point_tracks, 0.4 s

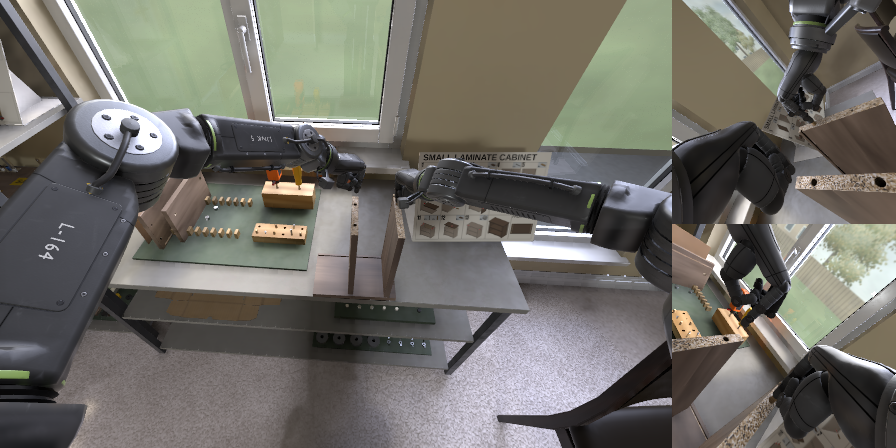R 153 -60 695, -6 51 86, -27 -83 48, 0, tips 18 37 68, 15 40 105, 5 36 63, -8 34 56, -19 33 50. L 48 -84 689, 18 59 79, -84 51 -19, 0, tips 18 -37 68, 15 -40 104, 5 -36 63, -8 -34 55, -19 -32 50. Base. Head 4 47. Camera 1508, 0 -68 -73
0: (412.2, 164.6, 0.592)
1: (399.3, 201.7, 0.690)
2: (396.2, 195.2, 0.700)
3: (0.018, 0.037, 0.068)
4: (0.015, 0.040, 0.105)
5: (0.005, 0.036, 0.063)
6: (-0.008, 0.034, 0.056)
7: (-0.019, 0.033, 0.050)
10: (347.6, 148.7, 0.595)
11: (351.2, 190.2, 0.687)
12: (358.1, 186.2, 0.691)
13: (0.018, -0.037, 0.068)
14: (0.015, -0.040, 0.104)
15: (0.005, -0.036, 0.063)
16: (-0.008, -0.034, 0.055)
17: (-0.019, -0.032, 0.050)
base: (0.000, 0.000, 0.000)
head: (0.070, 0.820)

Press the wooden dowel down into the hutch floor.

0: (410.1, 173.3, 0.611)
1: (398.3, 208.9, 0.707)
2: (395.2, 202.6, 0.717)
4: (0.014, 0.042, 0.105)
5: (0.005, 0.036, 0.062)
6: (-0.008, 0.034, 0.055)
10: (347.7, 148.5, 0.598)
11: (351.3, 189.9, 0.690)
12: (358.1, 185.9, 0.694)
13: (0.018, -0.037, 0.067)
14: (0.015, -0.040, 0.105)
